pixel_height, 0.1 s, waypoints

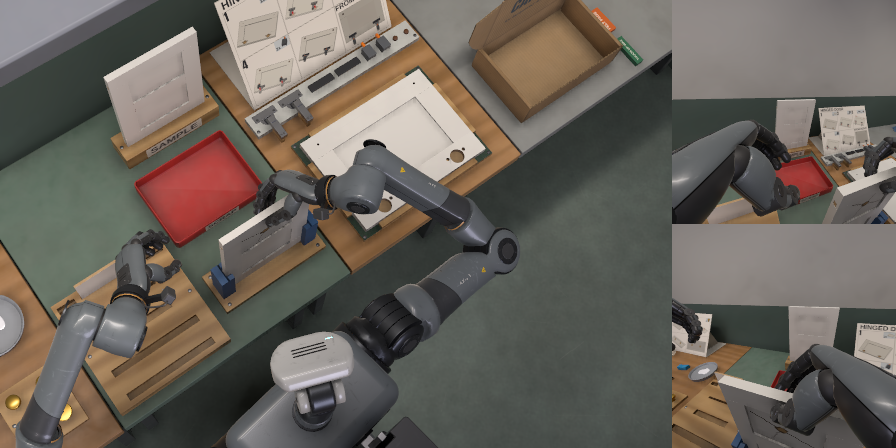R -2 1619 611, -51 78 -36, -61 -4 79, 13, tips 17 29 124, 24 58 125, 6 59 124, -14 57 121. L -178 1559 504, 52 74 43, 58 7 -81, 31, tips 17 -23 124, 26 -71 124, 6 -71 125, -15 -71 121. Base. Camera 1929, 8 94 34, 100 -8 0

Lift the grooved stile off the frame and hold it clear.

R265212311500500500487t505540482i499482490m500487495r500495498 L166253370500500498500t500500500i500501500m500500500r500500500 B501500500
